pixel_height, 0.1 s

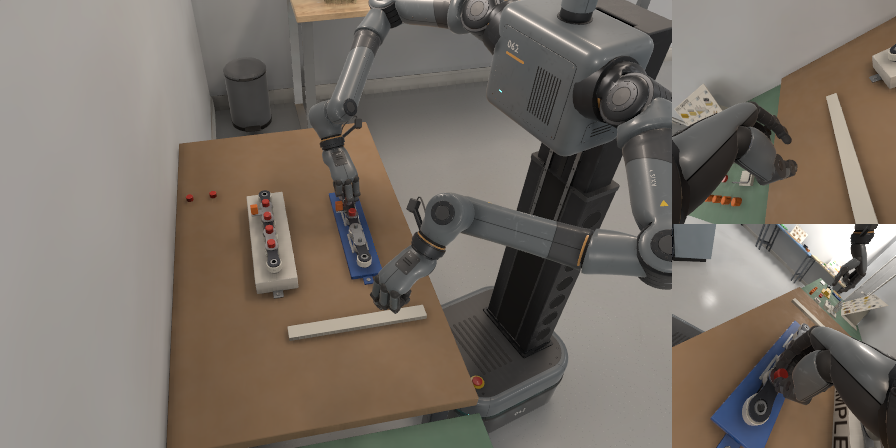R 19 950 1103, 3 100 -3, 33 -3 -94, 10, tips 17 36 122, 25 63 124, 6 62 124, -14 43 56. L 100 857 673, 0 100 -1, 82 0 58, 13, tips 16 -26 123, 25 -67 125, 6 -44 75, -13 -40 66. Base. Camera 1012, -1 69 72, 100 2 0

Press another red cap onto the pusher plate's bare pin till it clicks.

R347195062500500500490t500502499i500499500m500499500r500500500 L392300155500500500501t500499500i500501500m500500500r500500500 B500500500
